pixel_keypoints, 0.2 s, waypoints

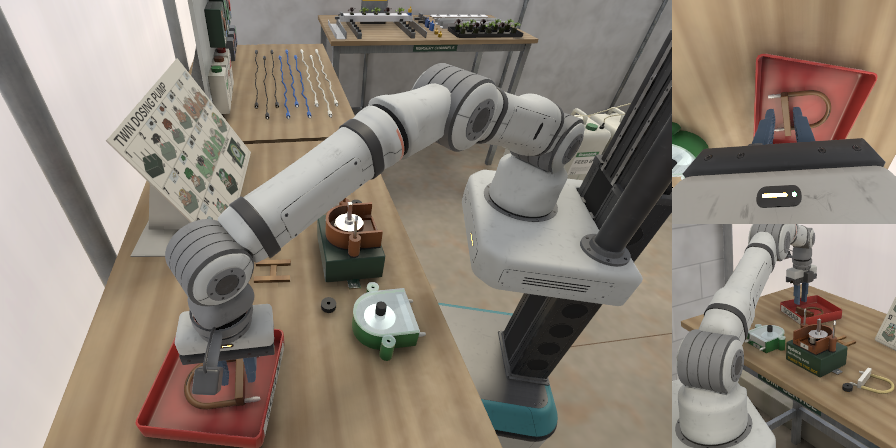R -138 209 541, -4 76 65, -99 7 -14, 26. Base. Camera 575, 3 -77 -64

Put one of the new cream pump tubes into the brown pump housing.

R397598521424679516392682520 B500500500
